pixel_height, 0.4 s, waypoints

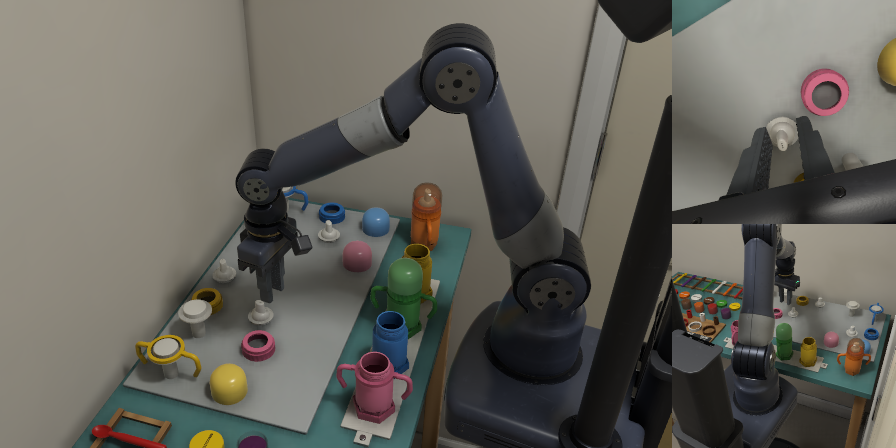R -121 777 907, 0 100 -1, -47 -1 -88, 25. Base. Camera 883, -1 58 82, 100 1 0

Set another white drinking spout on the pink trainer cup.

R257289077501505501500 B500500500
